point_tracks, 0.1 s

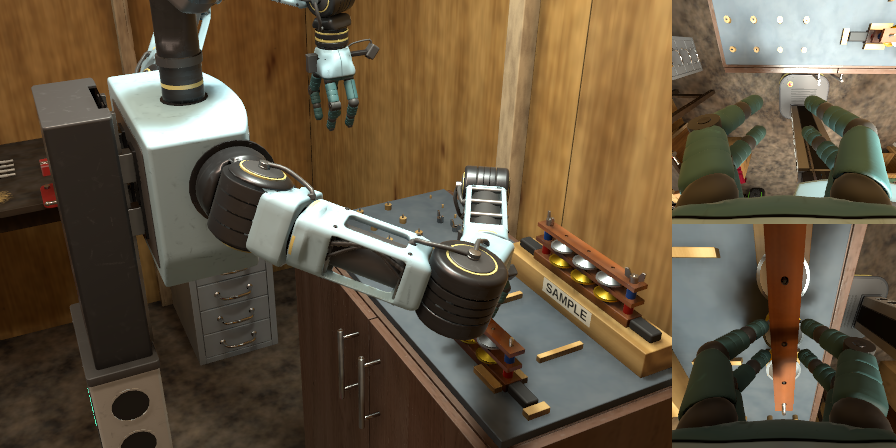R 229 140 1259, 0 88 47, -91 20 -37, 30, tips 18 -23 131, 19 24 131, -19 23 132, -19 -23 131. L -4 -201 1406, 2 88 48, 40 43 -81, 40, tips 18 28 131, 19 -28 131, -19 -28 131, -19 28 131. Base. Camera 831, -2 -88 -48
0: (478.5, 244.2, 1.202)
1: (484.8, 303.2, 1.268)
2: (459.3, 310.4, 1.249)
3: (0.018, -0.023, 0.131)
4: (0.019, 0.024, 0.131)
5: (-0.019, 0.023, 0.132)
6: (-0.019, -0.023, 0.131)
10: (331.2, 51.8, 1.348)
11: (339.4, 120.5, 1.382)
12: (326.5, 110.3, 1.430)
13: (0.018, 0.028, 0.131)
14: (0.019, -0.028, 0.131)
15: (-0.019, -0.028, 0.131)
16: (-0.019, 0.028, 0.131)
base: (0.000, 0.000, 0.000)

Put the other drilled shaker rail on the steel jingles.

0: (478.4, 244.4, 1.203)
1: (485.4, 303.2, 1.269)
2: (458.5, 310.8, 1.249)
3: (0.018, -0.025, 0.131)
5: (-0.019, 0.025, 0.132)
6: (-0.019, -0.024, 0.131)
10: (331.2, 51.8, 1.348)
11: (339.5, 120.5, 1.382)
12: (326.6, 110.3, 1.430)
16: (-0.019, 0.029, 0.131)
